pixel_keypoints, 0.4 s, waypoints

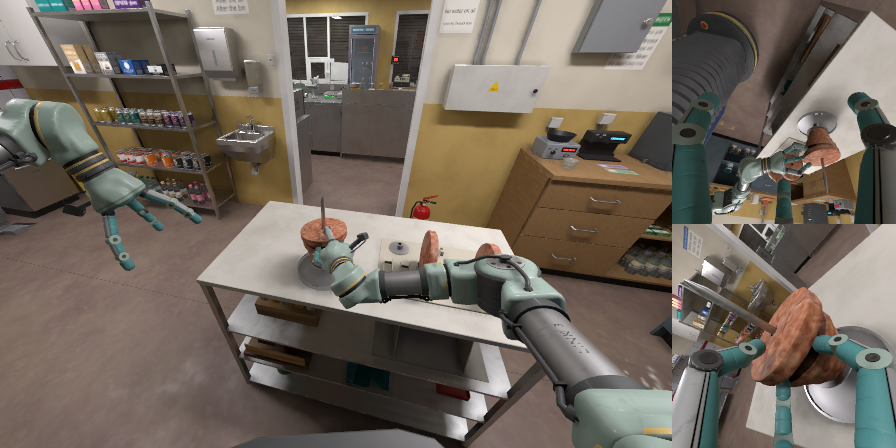R -24 54 734, -25 -34 91, 18 91 39, 58, tips 0 -31 147, 37 22 145, -32 17 147. L -374 23 519, 37 75 54, -63 -22 74, 142, tips 0 82 147, 71 -41 147, -71 -41 147. Base. Camera 649, 0 -82 -57

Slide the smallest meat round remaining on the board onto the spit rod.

R505571446492525460497555453t500500500i494494502m502499501 L277445499323502499330530499 B500500500
